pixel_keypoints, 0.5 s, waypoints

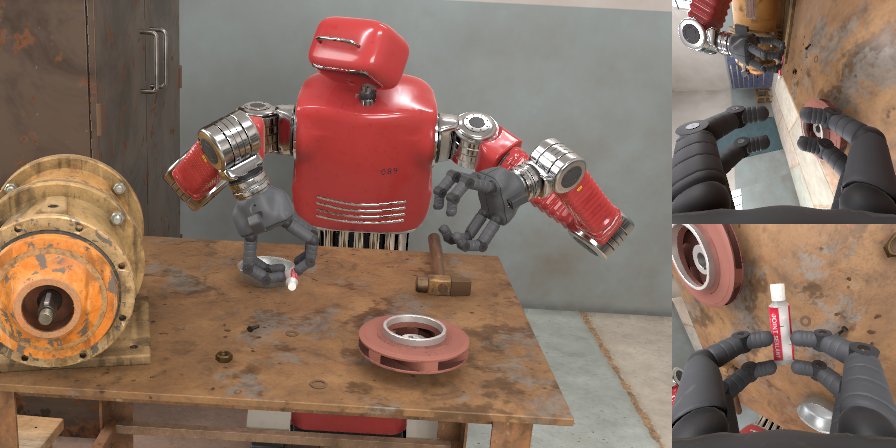R -70 81 1328, 38 87 31, -92 37 9, 16, tips 19 -17 130, 18 14 130, -18 15 130, -18 -16 130. L 171 -1 1345, -86 41 -31, 26 86 45, 30, tips 18 23 130, 18 -23 130, -18 -23 130, -18 23 130. Camera 561, 5 -96 -28

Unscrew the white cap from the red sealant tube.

R487439536540509535531523532t500502499i500498499m500495498r500505497 L656445472593502477585463487i500501500m500501500r500500500
